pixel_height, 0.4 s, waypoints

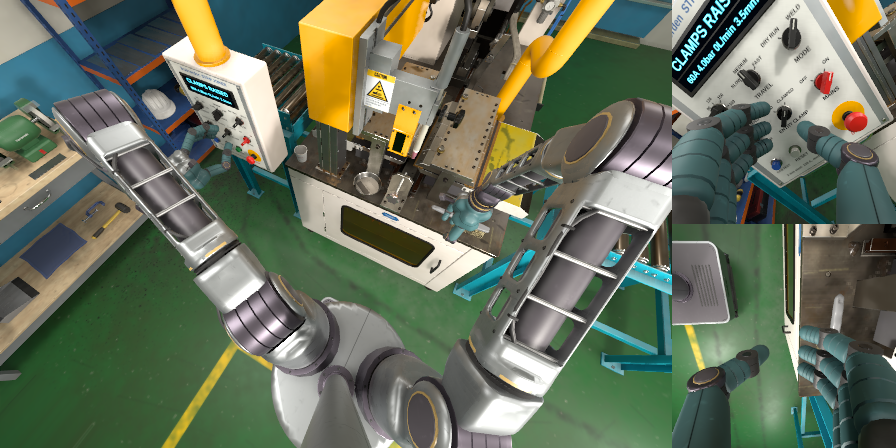R 489 960 481, 0 100 8, 49 -7 87, 50, tips 0 -41 232, 37 38 234, 0 38 235, -37 37 234. L -470 748 765, 47 0 88, 66 66 -35, 44, tips 0 37 232, 37 -35 234, 0 -34 235, -37 -33 234. Camera 1124, 0 89 46, 100 0 0

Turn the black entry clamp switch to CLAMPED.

R450227164500500500501t500500500i500500500m500499500r500501500 L206152375500500500502t500500500i500500501m500499500r500498501
